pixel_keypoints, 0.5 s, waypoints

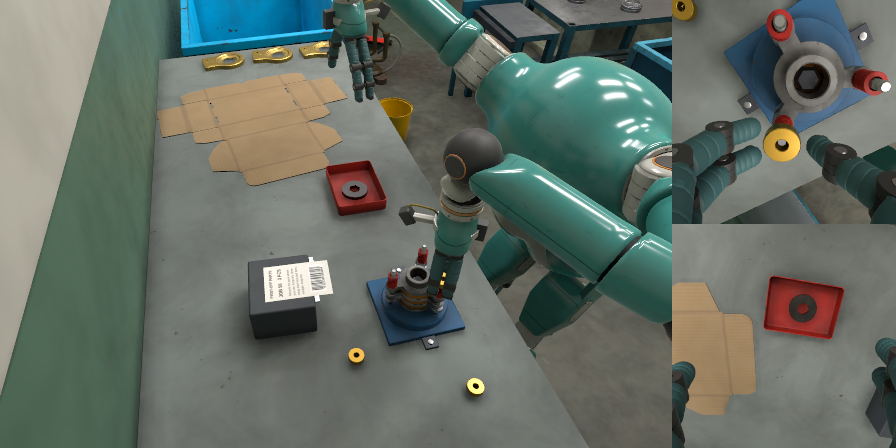R 23 -292 935, 1 72 70, 41 63 -66, 126, tips 0 -75 146, 12 74 147, -12 74 147. L 174 85 759, 1 72 69, 34 -65 68, 32, tips 0 25 145, 12 -25 147, -12 -24 147. Base. Camera 715, -1 -72 -70

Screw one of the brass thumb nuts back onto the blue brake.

R511186500 L617496500590564495620591505t500500500i500500500m500500500 B500500500
